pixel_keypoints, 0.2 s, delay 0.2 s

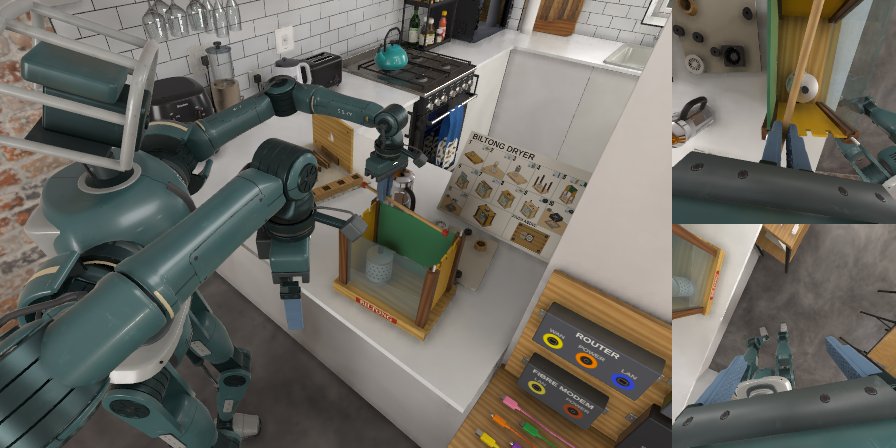R -58 96 598, 0 76 65, 4 65 -76, 110. L 125 -76 1048, -1 77 64, -73 43 -52, 8. Base. Camera 899, 0 -76 -65

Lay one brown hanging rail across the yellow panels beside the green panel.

R454503500 L555404486548467488553462486 B500500500
